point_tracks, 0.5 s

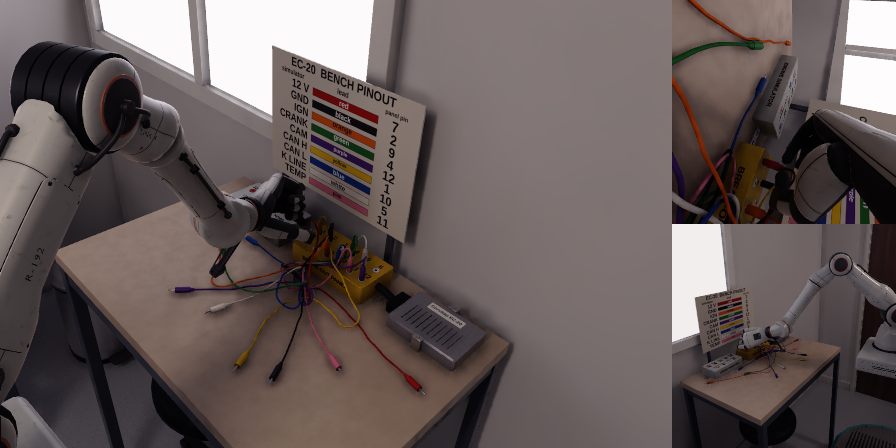R -56 7 1210, 78 28 56, -34 -55 76, 5, tips 25 48 155, 25 86 157, 9 62 105, -14 57 94, -30 56 85. Base. Camera 778, 6 -82 -57
0: (261.9, 209.9, 1.143)
1: (310.8, 229.2, 1.201)
2: (307.4, 223.0, 1.219)
3: (0.025, 0.048, 0.155)
4: (0.025, 0.086, 0.157)
5: (0.009, 0.062, 0.105)
6: (-0.014, 0.057, 0.094)
7: (-0.030, 0.056, 0.085)
base: (0.000, 0.000, 0.000)

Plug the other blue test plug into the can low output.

0: (247.7, 204.1, 1.120)
1: (298.3, 224.1, 1.178)
2: (295.0, 217.9, 1.196)
3: (0.024, 0.048, 0.155)
5: (0.009, 0.062, 0.104)
